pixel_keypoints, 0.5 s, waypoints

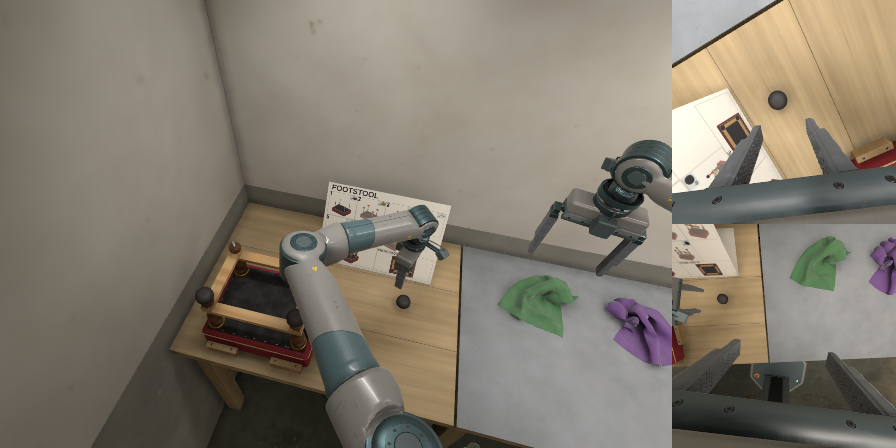R 500 73 819, -2 65 76, 91 34 -26, 128. L 213 162 1176, -3 65 76, -55 63 -55, 65. Base. Camera 1176, 3 -64 -76

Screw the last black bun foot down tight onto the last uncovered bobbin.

R758495500693530500765567500 L574578586563621581572593579 B500500500
